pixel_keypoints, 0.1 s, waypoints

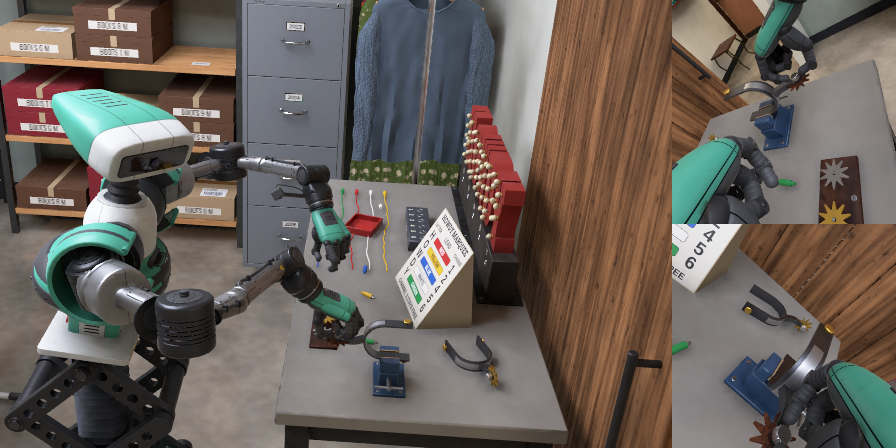R 6 243 1663, 3 90 43, 100 -6 6, 9, tips 18 30 107, 18 64 108, 6 44 74, -10 41 65, -21 40 59. L -27 103 1864, -4 92 40, -46 -37 81, 30, tips 16 -16 107, 16 -78 107, 6 -44 75, -10 -40 66, -22 -39 60. Base. Camera 1033, 5 -90 -42

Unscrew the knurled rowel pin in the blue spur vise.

R501594505497666506505672496t500501500i501495499m500500500r500500499l500500500 L490494500482556501494571498t500501500i499500500m500500499r500500499l501500500 B500499500
